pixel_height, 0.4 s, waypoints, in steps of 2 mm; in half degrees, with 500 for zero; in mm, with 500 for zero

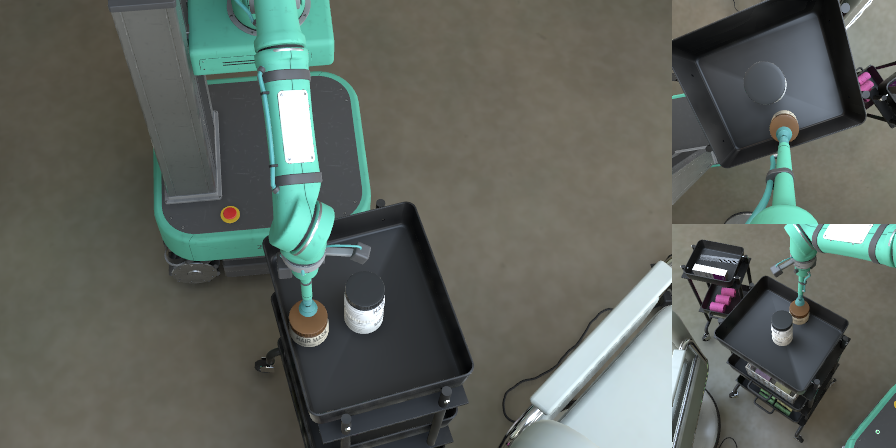R -51 1519 661, 0 100 0, 10 0 -100, 0. Camera 2291, 0 88 48, 100 0 0

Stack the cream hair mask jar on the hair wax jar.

R307308384500500500500
